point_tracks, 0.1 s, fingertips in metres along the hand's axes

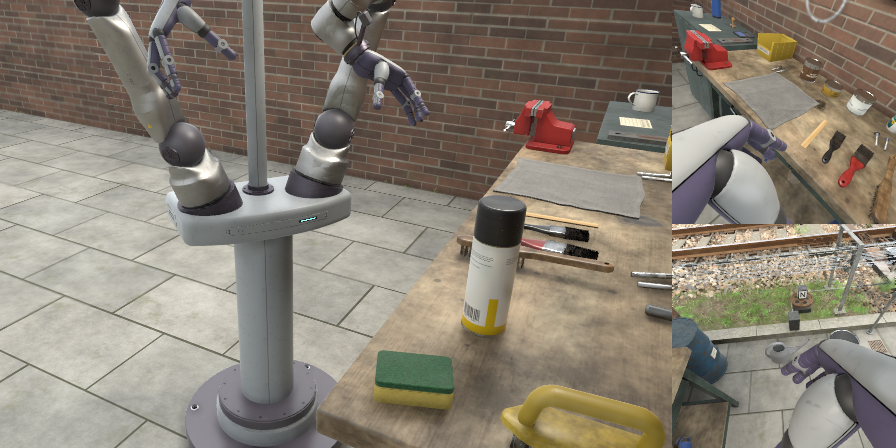R -238 -274 989, 57 80 17, -70 59 -41, 106, tips 16 -12 136, 28 115 137, 6 116 138, -18 116 134. L 140 -251 1215, 20 91 -37, -83 -4 -56, 106, tips 17 12 136, 28 -115 137, 6 -116 138, -18 -116 134. Camera 473, 3 -91 -41
0: (158.6, 10.0, 0.968)
1: (228.4, 52.4, 1.015)
2: (172.0, 85.8, 0.963)
3 thumb: (0.016, -0.012, 0.136)
4 index: (0.028, 0.115, 0.137)
5 middle: (0.006, 0.116, 0.138)
6 ring: (-0.018, 0.116, 0.134)
10: (386.3, 63.5, 1.259)
11: (376.4, 103.1, 1.180)
12: (420.5, 112.2, 1.250)
13 thumb: (0.017, 0.012, 0.136)
14 index: (0.028, -0.115, 0.137)
15 middle: (0.006, -0.116, 0.138)
16 ring: (-0.018, -0.116, 0.134)

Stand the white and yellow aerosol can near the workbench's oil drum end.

0: (161.3, 12.9, 0.963)
1: (231.7, 54.8, 1.010)
2: (175.8, 88.8, 0.957)
